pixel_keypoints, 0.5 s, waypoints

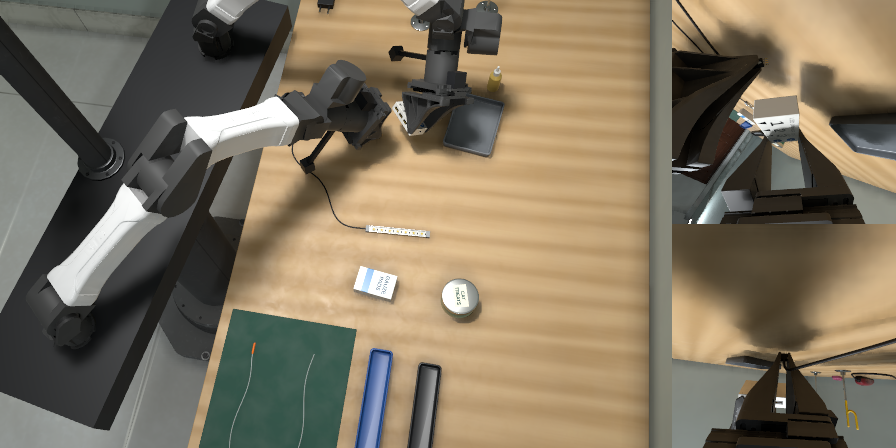R 77 -178 1224, 70 -7 71, -46 -81 37, 9. L 154 -183 1169, -5 94 35, 80 -16 57, 34. Camera 1096, -7 -37 -93

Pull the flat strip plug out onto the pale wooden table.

R497364508542371508537360505 L588257501589352498573356503
